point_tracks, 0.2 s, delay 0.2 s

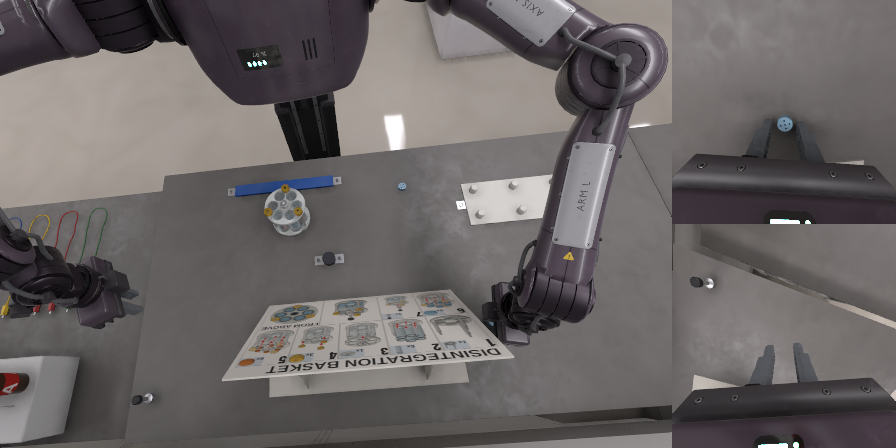R -401 154 662, 8 39 92, -48 -79 38, 25. L 337 208 724, 8 39 92, -12 92 -38, 33. Base. Camera 790, -9 -39 -92
0: (85.2, 287.9, 0.552)
1: (134.6, 311.2, 0.654)
2: (129.0, 291.3, 0.671)
10: (513.6, 310.9, 0.614)
11: (491.9, 332.0, 0.714)
12: (490.5, 307.1, 0.734)
base: (0.000, 0.000, 0.000)

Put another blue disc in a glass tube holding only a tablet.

0: (85.3, 288.1, 0.552)
1: (134.6, 311.3, 0.654)
2: (129.0, 291.4, 0.671)
10: (513.7, 310.8, 0.614)
11: (491.8, 328.3, 0.717)
12: (490.8, 310.5, 0.731)
